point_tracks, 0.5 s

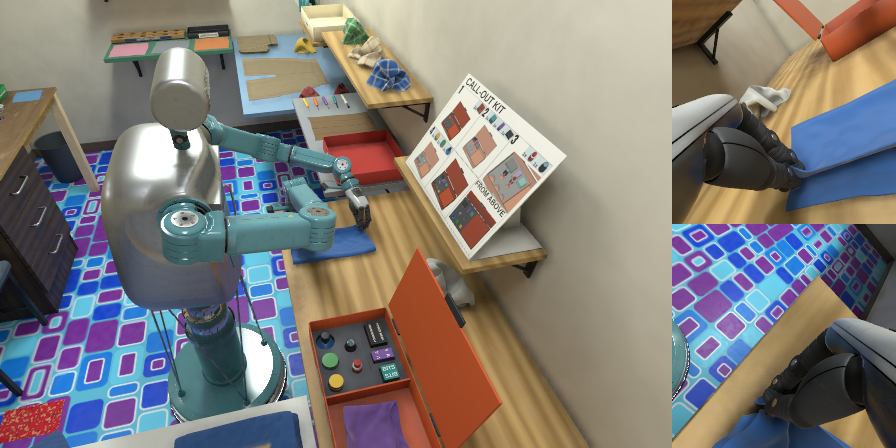R -149 42 1434, 7 92 38, -24 -35 91, 0, tips 13 40 125, 21 46 124, 4 48 126. L 86 10 1473, 9 95 31, -56 -21 80, 0, tips 12 -44 125, 22 -49 125, 3 -46 125. Base. Camera 1012, 0 -75 -66
0: (287.5, 202.3, 1.389)
1: (292.0, 236.5, 1.425)
2: (291.1, 234.3, 1.443)
3: (0.013, 0.040, 0.125)
4: (0.021, 0.046, 0.124)
5: (0.004, 0.048, 0.126)
10: (356.9, 192.8, 1.435)
11: (357.8, 225.3, 1.481)
12: (361.2, 226.5, 1.464)
13: (0.012, -0.044, 0.125)
14: (0.022, -0.049, 0.125)
15: (0.003, -0.046, 0.125)
base: (0.000, 0.000, 0.000)

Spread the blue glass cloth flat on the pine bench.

0: (287.5, 202.2, 1.389)
1: (292.3, 237.2, 1.418)
2: (290.8, 233.3, 1.451)
3: (0.015, 0.031, 0.125)
4: (0.021, 0.064, 0.125)
5: (0.004, 0.062, 0.125)
10: (356.9, 192.7, 1.436)
11: (356.5, 224.7, 1.487)
12: (362.6, 226.9, 1.459)
13: (0.016, -0.031, 0.124)
14: (0.020, -0.064, 0.125)
15: (0.004, -0.061, 0.125)
